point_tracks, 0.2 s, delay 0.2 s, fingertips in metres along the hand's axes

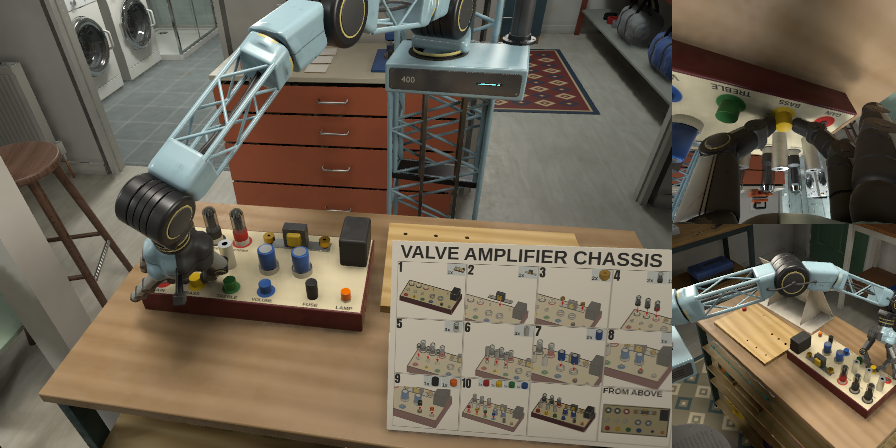R -279 103 915, -8 45 89, -99 7 -12, 18, tips 0 -22 175, 30 108 171, 0 19 177, -30 94 176. Base. Camera 708, -5 -79 -61
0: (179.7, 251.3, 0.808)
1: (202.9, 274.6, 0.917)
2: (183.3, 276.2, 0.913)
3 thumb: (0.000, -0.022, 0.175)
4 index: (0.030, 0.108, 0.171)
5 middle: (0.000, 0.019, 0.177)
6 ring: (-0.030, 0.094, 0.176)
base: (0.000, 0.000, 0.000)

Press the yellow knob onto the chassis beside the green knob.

0: (182.0, 259.1, 0.819)
1: (200.9, 281.6, 0.927)
2: (189.4, 282.6, 0.925)
3 thumb: (0.000, 0.006, 0.162)
4 index: (0.030, 0.108, 0.170)
5 middle: (0.000, -0.023, 0.154)
6 ring: (-0.030, 0.095, 0.176)
